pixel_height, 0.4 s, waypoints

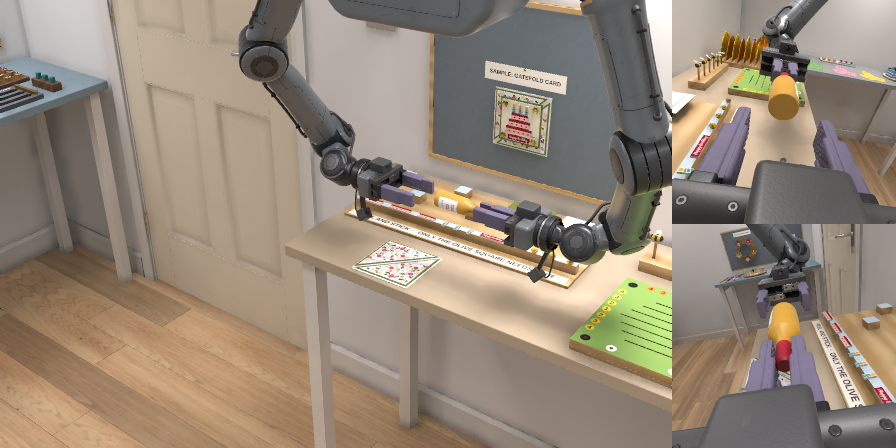R 254 803 1473, -77 0 63, 63 0 77, 15. L 137 803 1569, 77 0 -64, -64 0 -77, 60. Base. Camera 963, -2 48 87, 100 4 0

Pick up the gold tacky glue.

R482212161500500500485 L425194160 B500500500
